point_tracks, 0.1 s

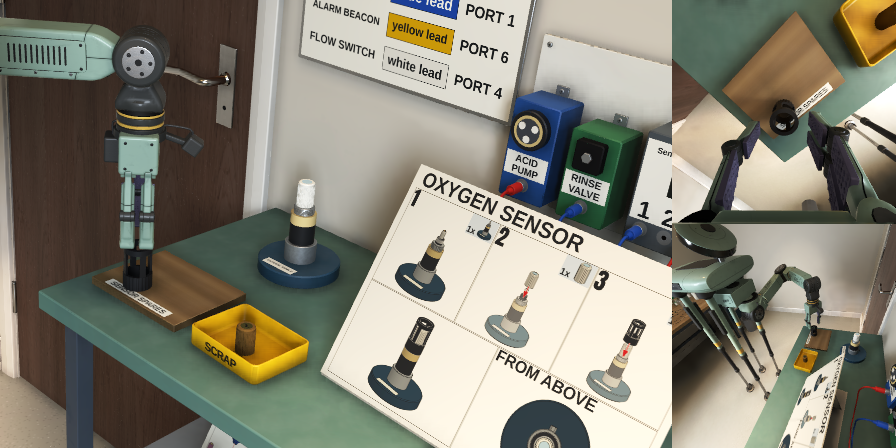R -279 3 1330, -11 90 41, 14 43 -89, 60. Base. Camera 688, 11 -90 -41
0: (138.9, 145.1, 1.281)
1: (138.7, 213.1, 1.366)
2: (135.8, 237.4, 1.294)
base: (0.000, 0.000, 0.000)

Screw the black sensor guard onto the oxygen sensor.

0: (138.7, 147.1, 1.282)
1: (138.6, 215.0, 1.368)
2: (135.7, 239.3, 1.296)
